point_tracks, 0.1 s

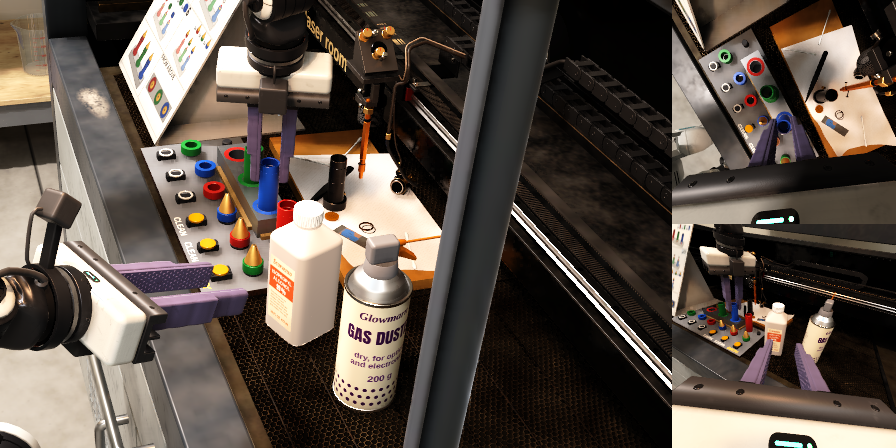R -115 62 924, 63 -2 78, 70 46 -55, 41. L -83 -68 1204, -9 70 71, 100 6 7, 24. Base. Camera 726, 8 -82 -57
0: (113.5, 297.9, 0.831)
1: (194.9, 272.0, 0.941)
2: (235.2, 303.5, 0.907)
10: (272.8, 91.2, 1.119)
11: (286.2, 169.2, 1.205)
12: (251.2, 167.0, 1.202)
base: (0.000, 0.000, 0.000)

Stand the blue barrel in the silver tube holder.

0: (113.9, 298.0, 0.831)
1: (195.2, 272.1, 0.941)
2: (235.5, 303.6, 0.908)
10: (272.6, 95.5, 1.122)
11: (282.1, 172.8, 1.208)
12: (254.9, 171.1, 1.206)
